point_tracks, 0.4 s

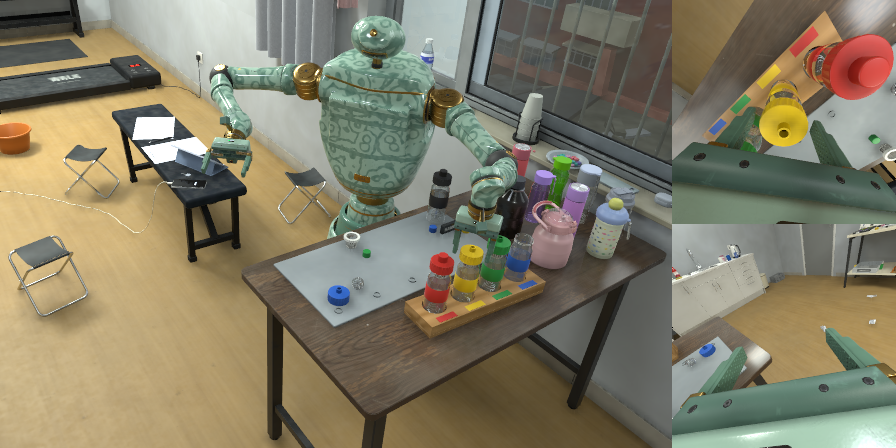R -336 -160 1824, -12 75 -64, -99 -10 7, 110. L 359 76 1607, -6 84 54, -91 -27 31, 76. Base. Camera 1840, 6 -84 -54
0: (232.2, 142.8, 1.901)
1: (244.1, 171.7, 1.819)
2: (201.7, 167.6, 1.828)
10: (479.3, 213.3, 1.542)
11: (453.0, 246.6, 1.622)
12: (488.8, 256.9, 1.592)
base: (0.000, 0.000, 0.000)

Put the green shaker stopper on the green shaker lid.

10: (480.8, 206.8, 1.533)
11: (453.0, 240.4, 1.613)
12: (490.6, 251.2, 1.583)
